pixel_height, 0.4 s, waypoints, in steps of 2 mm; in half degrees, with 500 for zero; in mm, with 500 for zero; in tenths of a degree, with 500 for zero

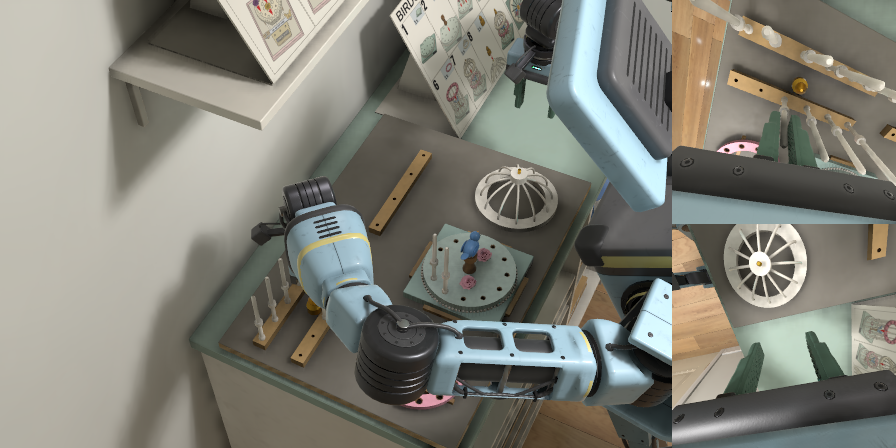R 283 1218 1273, 0 100 0, -88 0 48, 52. L -106 1277 930, 0 100 -1, 33 1 94, 11. Base. Camera 2196, -5 77 64, 100 6 0

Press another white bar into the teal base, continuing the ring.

L319283464500500500489
